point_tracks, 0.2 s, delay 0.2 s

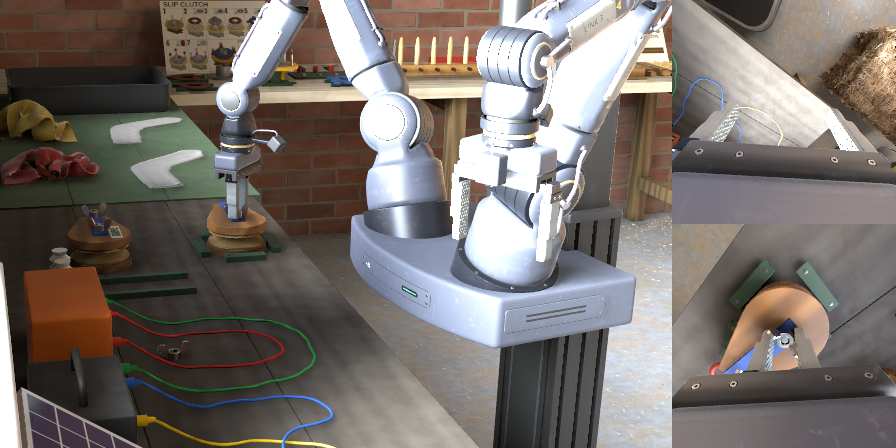R -193 -27 2193, -3 96 28, -35 26 -90, 26. L 202 19 1372, -3 96 29, 76 21 -61, 110. Base. Camera 695, 3 -96 -29
0: (237.0, 149.4, 2.159)
1: (241.6, 206.4, 2.213)
2: (231.6, 212.1, 2.172)
10: (507.5, 142.4, 1.337)
11: (546.7, 250.1, 1.332)
12: (456.1, 226.8, 1.412)
base: (0.000, 0.000, 0.000)

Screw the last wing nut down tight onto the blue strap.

0: (237.4, 149.4, 2.159)
1: (246.3, 204.2, 2.230)
2: (228.0, 214.4, 2.158)
10: (507.7, 142.4, 1.337)
11: (546.9, 250.1, 1.332)
12: (456.3, 226.8, 1.412)
